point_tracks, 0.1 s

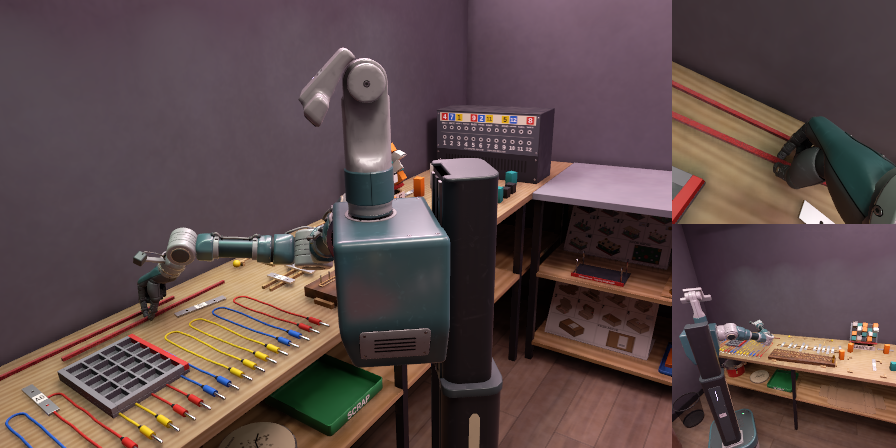R -483 232 1378, -10 99 11, -77 -15 62, 0, tips 15 36 124, 16 56 126, 6 44 68, -10 41 60, -21 40 54. Base. Camera 670, -6 -94 -34
0: (150.5, 267.3, 1.364)
1: (149.6, 313.9, 1.372)
2: (145.4, 311.9, 1.384)
3: (0.015, 0.036, 0.124)
4: (0.016, 0.056, 0.126)
5: (0.006, 0.044, 0.068)
6: (-0.010, 0.041, 0.060)
7: (-0.021, 0.040, 0.054)
base: (0.000, 0.000, 0.000)

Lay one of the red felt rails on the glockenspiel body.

0: (149.3, 262.8, 1.359)
1: (148.5, 309.6, 1.366)
2: (144.2, 307.6, 1.379)
3: (0.016, 0.042, 0.123)
4: (0.017, 0.050, 0.124)
6: (-0.010, 0.041, 0.059)
